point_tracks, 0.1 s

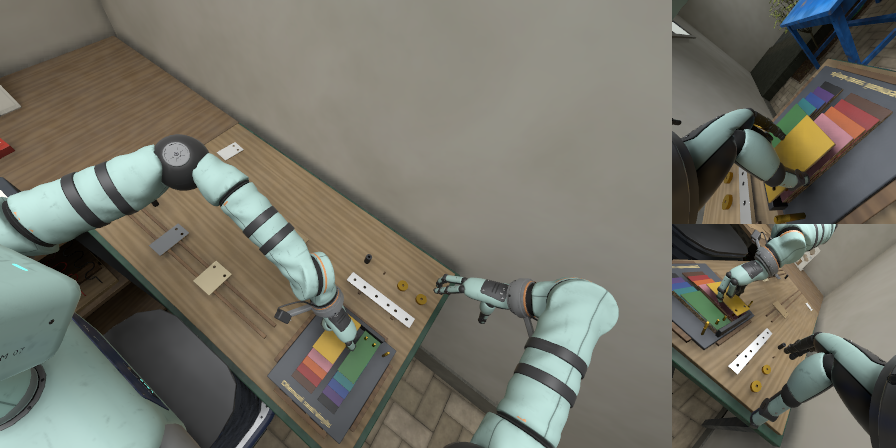R 249 161 611, -11 51 85, -78 -57 24, 81, tips 13 -10 103, 18 89 104, 3 90 105. L 4 245 660, -11 51 85, -78 -57 24, 35, tips 12 -5 105, 13 -69 105, 6 -37 53. Base. Camera 1599, 11 -51 -85
0: (492.1, 282.4, 0.508)
1: (481.5, 319.0, 0.599)
2: (437.4, 287.2, 0.623)
3: (0.013, -0.010, 0.103)
4: (0.018, 0.089, 0.104)
5: (0.003, 0.090, 0.105)
10: (344.3, 323.0, 0.558)
11: (327.1, 327.4, 0.667)
12: (346.9, 344.1, 0.653)
13: (0.012, -0.005, 0.105)
14: (0.013, -0.069, 0.105)
15: (0.006, -0.037, 0.053)
base: (0.000, 0.000, 0.000)

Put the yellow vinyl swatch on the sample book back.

0: (492.0, 282.2, 0.508)
1: (481.4, 318.9, 0.599)
2: (437.3, 287.1, 0.623)
10: (343.7, 323.4, 0.562)
11: (329.2, 329.9, 0.669)
12: (343.7, 342.1, 0.659)
13: (0.013, -0.021, 0.104)
14: (0.014, -0.054, 0.103)
15: (0.006, -0.037, 0.054)
